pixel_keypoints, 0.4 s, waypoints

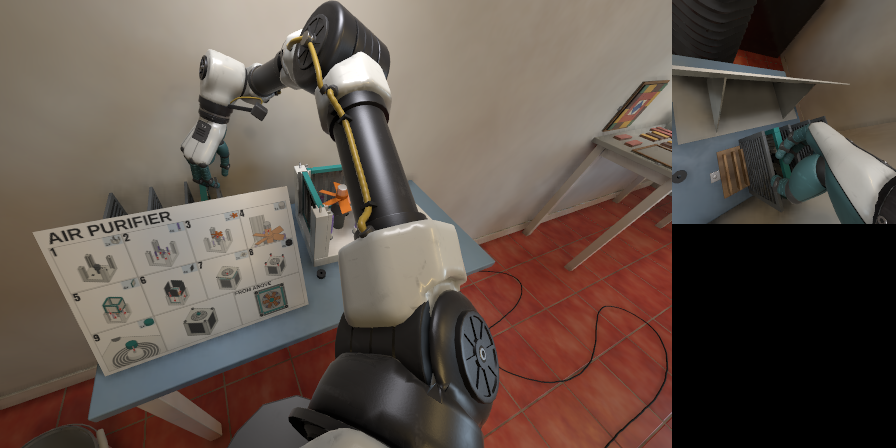R -284 -114 626, -11 50 86, -48 73 -49, 23, tips 15 28 125, 24 66 125, 7 66 125, -10 40 66, -21 39 60. Base. Head -64 42. Camera 610, 9 -71 -70

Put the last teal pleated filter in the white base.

R349366516375427493360435502t500501500i500500500m500500500l500500500 B500500500 E501500
